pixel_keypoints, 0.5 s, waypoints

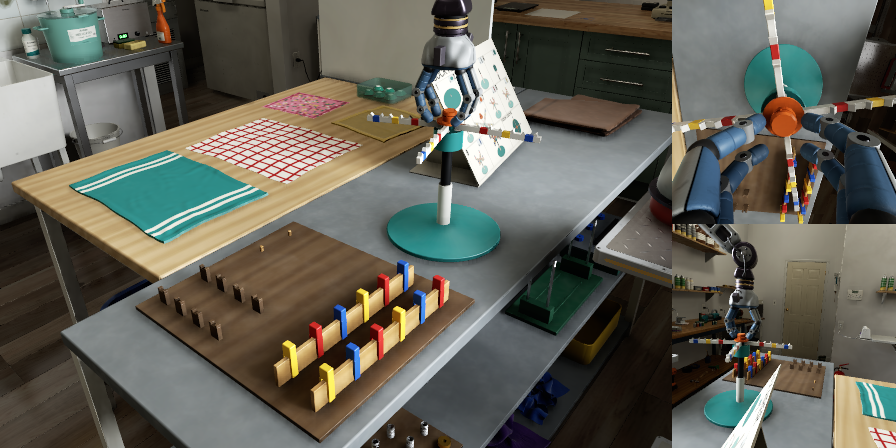R 209 -208 1107, 4 87 49, 84 23 -49, 36, tips 19 -26 147, 18 26 146, -18 26 146, -18 -26 146. Base. Camera 1499, -4 -87 -49

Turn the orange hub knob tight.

R609239502599332499615337504t500509500i500489500m500488500r500512500 B500500500
